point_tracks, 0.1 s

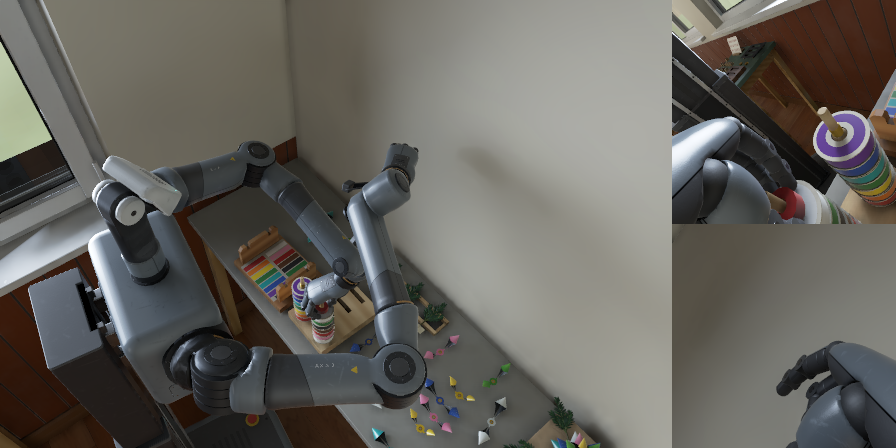R 142 -121 1323, 15 23 96, 26 -95 18, 48, tips 17 2 124, 27 90 125, 6 44 75, -13 40 66. L -36 207 1478, 1 63 78, 98 -16 12, 24, tips 17 -27 123, 25 -66 124, 6 -68 125, -14 -62 121. Camera 1479, -1 -62 -78
0: (394.0, 152.3, 1.208)
1: (393.3, 184.3, 1.317)
2: (400.5, 156.8, 1.329)
3: (0.017, 0.002, 0.124)
4: (0.027, 0.090, 0.125)
5: (0.006, 0.044, 0.075)
6: (-0.013, 0.040, 0.066)
10: (319.6, 277.9, 1.384)
11: (329.3, 302.2, 1.480)
12: (312.6, 305.2, 1.475)
13: (0.017, -0.027, 0.123)
14: (0.025, -0.066, 0.124)
15: (0.006, -0.068, 0.125)
16: (-0.014, -0.062, 0.121)

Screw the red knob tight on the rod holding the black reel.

0: (394.5, 152.3, 1.208)
1: (393.7, 184.3, 1.318)
2: (400.9, 156.8, 1.330)
4: (0.028, 0.091, 0.125)
6: (-0.013, 0.040, 0.067)
10: (319.8, 278.8, 1.386)
11: (326.6, 303.3, 1.482)
12: (315.5, 305.4, 1.478)
13: (0.019, -0.050, 0.116)
14: (0.024, -0.054, 0.120)
15: (0.006, -0.058, 0.122)
16: (-0.014, -0.063, 0.121)
